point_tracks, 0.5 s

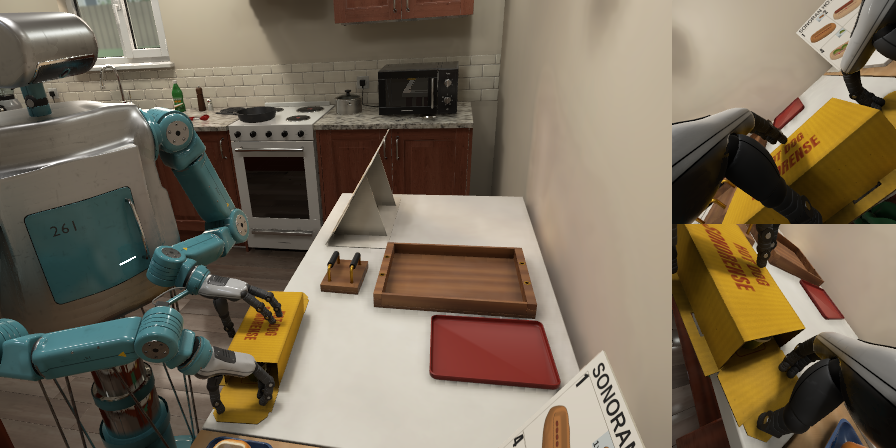R -177 330 885, 7 91 41, 95 -19 26, 60, tips 14 9 124, 22 84 125, 4 85 125. L -178 215 1017, 48 82 31, -86 39 32, 96, tips 16 12 123, 21 -93 127, 4 -106 125. Base. Camera 670, -7 -91 -41
0: (230.1, 348.2, 0.836)
1: (218.5, 405.8, 0.874)
2: (261.6, 393.7, 0.895)
3: (0.014, 0.009, 0.124)
4: (0.022, 0.084, 0.125)
5: (0.004, 0.085, 0.125)
10: (221.2, 279.1, 0.981)
11: (230.9, 331.5, 1.036)
12: (274.6, 314.0, 0.999)
13: (0.016, 0.012, 0.123)
14: (0.021, -0.093, 0.127)
15: (0.004, -0.106, 0.125)
base: (0.000, 0.000, 0.000)

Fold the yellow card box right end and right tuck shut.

0: (227.9, 343.0, 0.830)
1: (216.6, 401.0, 0.870)
2: (259.7, 389.0, 0.890)
3: (0.016, 0.009, 0.124)
4: (0.021, 0.084, 0.125)
5: (0.004, 0.085, 0.126)
10: (219.9, 272.7, 0.975)
11: (229.7, 325.7, 1.030)
12: (273.6, 308.0, 0.993)
14: (0.022, -0.105, 0.124)
